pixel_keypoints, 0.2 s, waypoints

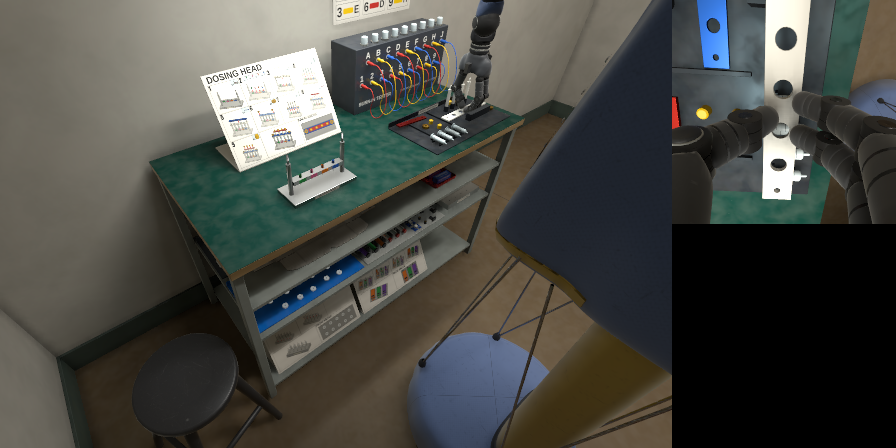R 460 -423 1271, 1 73 69, 62 53 -57, 10, tips 0 -16 177, 15 16 178, -15 16 178. Base. Camera 1474, -1 -73 -68

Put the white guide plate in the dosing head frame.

R616267456606319456610322461t500510496i500492497m500493497 B500500500
